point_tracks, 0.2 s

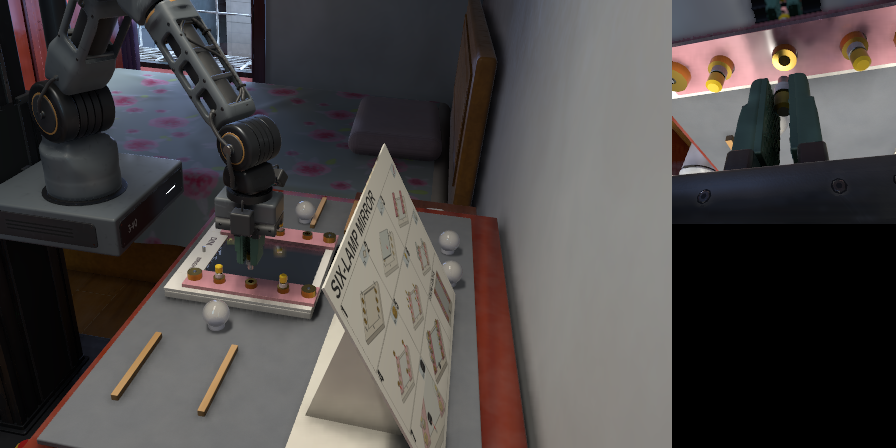R -138 46 950, -6 88 47, 98 14 -13, 11. Base. Camera 599, 6 -88 -47
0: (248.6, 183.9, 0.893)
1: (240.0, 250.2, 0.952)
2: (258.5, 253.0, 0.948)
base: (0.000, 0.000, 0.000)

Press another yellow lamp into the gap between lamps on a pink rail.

0: (248.9, 184.1, 0.894)
1: (241.7, 250.7, 0.952)
2: (257.1, 253.0, 0.949)
